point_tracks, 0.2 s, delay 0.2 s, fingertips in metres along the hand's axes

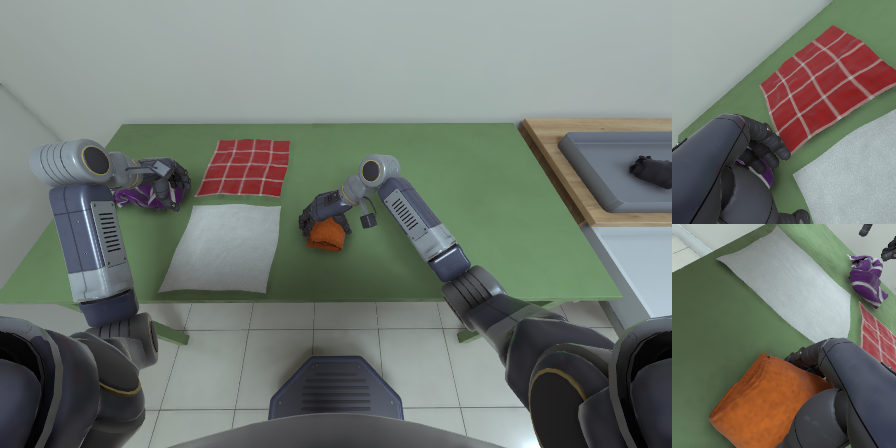R -26 18 700, -2 56 83, -100 1 -3, 96, tips 15 -13 123, 21 105 125, 4 106 125, -13 107 122, -28 104 102. L -374 -68 622, 0 56 83, 0 83 -56, 52, tips 15 -14 124, 21 -80 125, 4 -80 125, -13 -81 122, -27 -83 109. Base. Head 0 56. Camera 1411, 0 -56 -83
0: (324.8, 202.0, 0.601)
1: (346.9, 229.7, 0.702)
2: (303.9, 230.0, 0.699)
3 thumb: (0.015, -0.013, 0.123)
4 index: (0.021, 0.105, 0.125)
5 middle: (0.004, 0.106, 0.125)
6 ring: (-0.013, 0.107, 0.122)
7 little: (-0.028, 0.104, 0.102)
10: (148.9, 155.9, 0.523)
11: (173.6, 206.5, 0.602)
12: (183.8, 183.5, 0.642)
13 thumb: (0.015, -0.014, 0.124)
14 index: (0.021, -0.080, 0.125)
15 middle: (0.004, -0.080, 0.125)
16 ring: (-0.013, -0.081, 0.122)
17 little: (-0.027, -0.083, 0.109)
base: (0.000, 0.000, 0.000)
head: (-0.001, 0.978)

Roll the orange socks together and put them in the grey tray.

0: (324.9, 203.0, 0.604)
1: (346.9, 230.4, 0.705)
2: (304.0, 230.8, 0.702)
3 thumb: (0.015, -0.010, 0.124)
4 index: (0.021, 0.102, 0.125)
5 middle: (0.004, 0.103, 0.125)
6 ring: (-0.013, 0.104, 0.122)
7 little: (-0.028, 0.102, 0.103)
10: (149.0, 155.8, 0.523)
11: (173.6, 206.6, 0.602)
12: (183.8, 183.4, 0.642)
13 thumb: (0.015, -0.013, 0.124)
14 index: (0.021, -0.081, 0.124)
15 middle: (0.004, -0.081, 0.125)
16 ring: (-0.013, -0.081, 0.121)
